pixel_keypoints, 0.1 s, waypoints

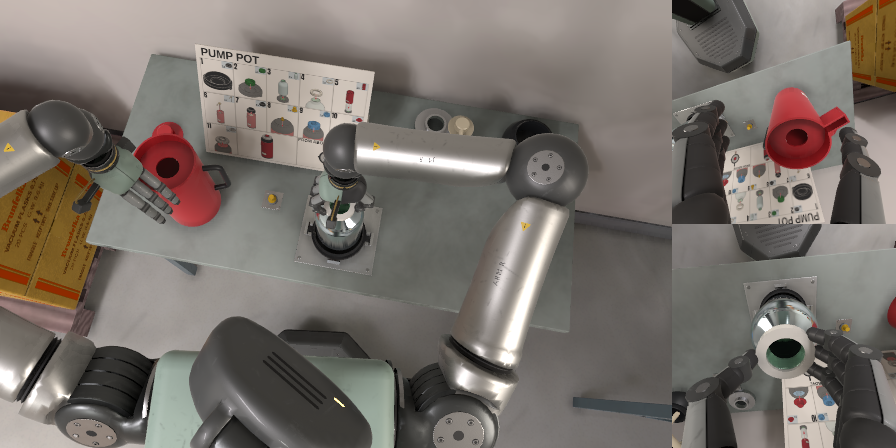R 10 -43 1049, -3 31 95, -98 -19 3, 61, tips 0 -38 144, 23 33 146, 0 41 147, -23 33 146. L -388 -67 958, 0 29 96, -85 -51 15, 126, tips 0 76 145, 23 -74 147, 0 -74 147, -23 -74 147. Base. Camera 1225, 0 -30 -95

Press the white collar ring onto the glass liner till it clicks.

R506440508519475508490467508t500535489i500481496m500473495r500483496 L274409501272419501331475501 B500500500
